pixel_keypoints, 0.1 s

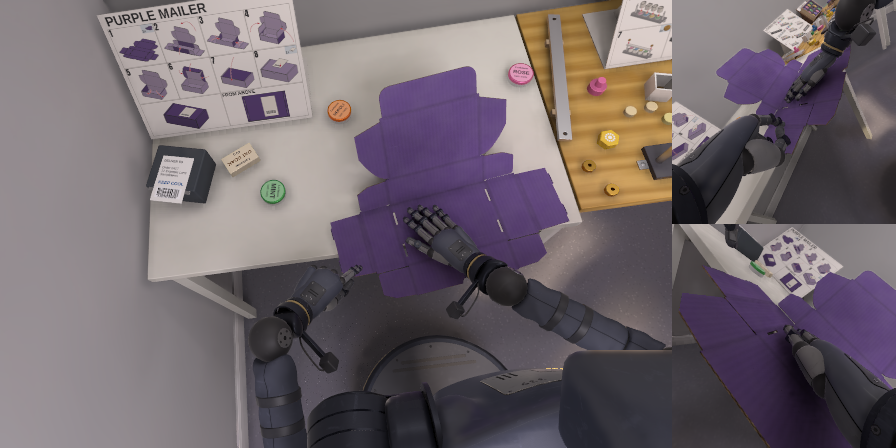R 223 61 1017, -11 9 99, -61 -79 0, 28, tips 55 104 74, 27 142 99, 4 152 103, -17 143 99, -40 124 84. L 3 139 913, 22 14 96, -53 85 0, 0, tips 32 -78 94, 28 -110 121, 5 -41 64, -10 -38 59, -22 -37 55. Base. Camera 1772, -8 -34 -94

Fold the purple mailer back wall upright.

R614533501600547500591530502t501500500i500497501m501489510r501498502l500500501 L493612525500623521505611523t501500500i500501500m500500500r500500500l500500501 B500500500
